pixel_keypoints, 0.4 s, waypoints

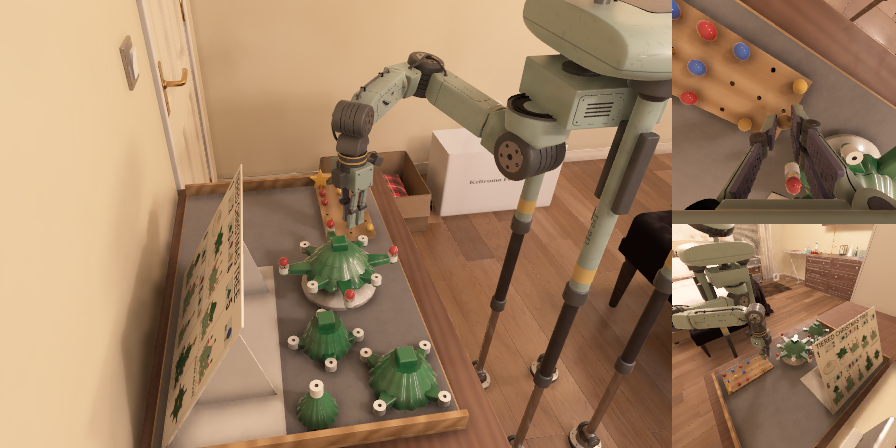R 35 -18 1186, 0 81 59, 62 46 -63, 17. Base. Camera 756, 0 -81 -59

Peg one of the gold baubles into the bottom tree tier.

R495403350491476359500486360 B500500500
